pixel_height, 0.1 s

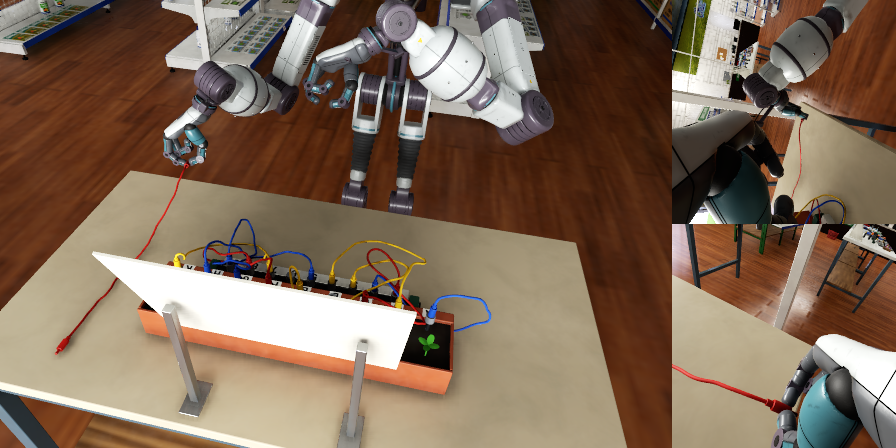R -385 789 1121, 12 97 -22, -98 14 11, 0, tips 24 45 132, 27 70 134, 9 54 79. L -10 546 1040, -28 77 -57, 90 0 -44, 13, tips 24 -35 133, 26 -81 136, 9 -54 92. Base. Camera 861, 3 66 75, 100 -4 0

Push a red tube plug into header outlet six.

R190158096485490494500t502511494i502489494m500502500 L315099326500500500500t501500499i500499499m500500500 B500500500
